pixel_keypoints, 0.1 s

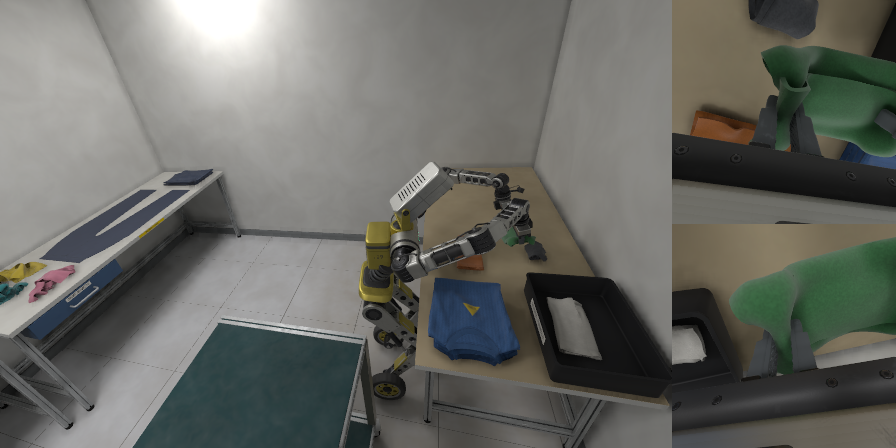R 820 70 1395, 39 68 62, 4 -69 72, 15. L 835 -14 1520, 35 89 29, -18 37 -91, 14. Base. Camera 1913, -13 -83 -54

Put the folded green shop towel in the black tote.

R681495500682524504681520497 L665460500670495505669493496 B500500498
